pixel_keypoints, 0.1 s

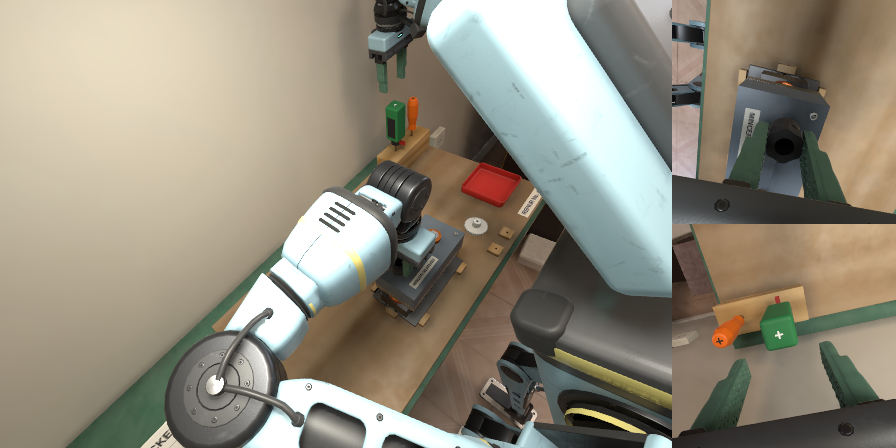R 142 -361 763, 17 61 78, -66 66 -37, 64. L 122 78 591, 17 60 78, -74 -45 50, 29. Base. Camera 706, -17 -61 -78

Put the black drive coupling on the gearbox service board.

R554206501 L543543494542588482551597507 B500500500
